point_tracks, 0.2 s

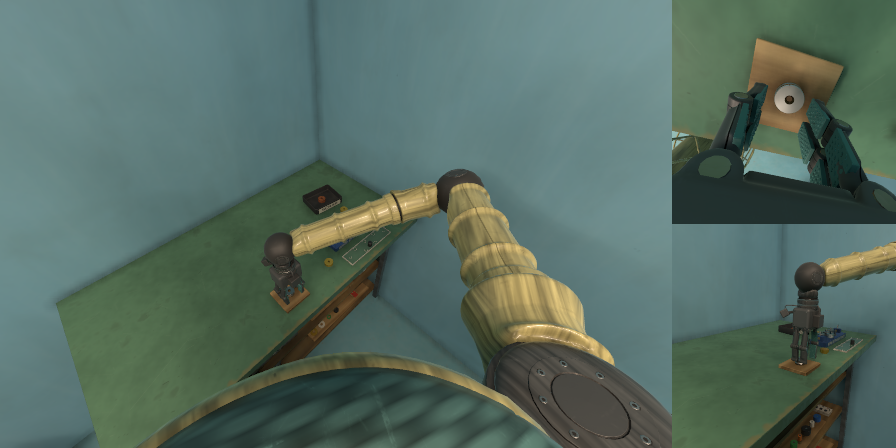R -150 222 882, 0 68 74, 71 -52 48, 48. Base. Camera 844, 0 -68 -73
0: (285.0, 270.1, 0.794)
1: (281.5, 296.5, 0.866)
2: (297.8, 283.4, 0.898)
base: (0.000, 0.000, 0.000)

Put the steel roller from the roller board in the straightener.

0: (285.5, 272.3, 0.803)
1: (282.1, 298.2, 0.875)
2: (298.2, 285.2, 0.907)
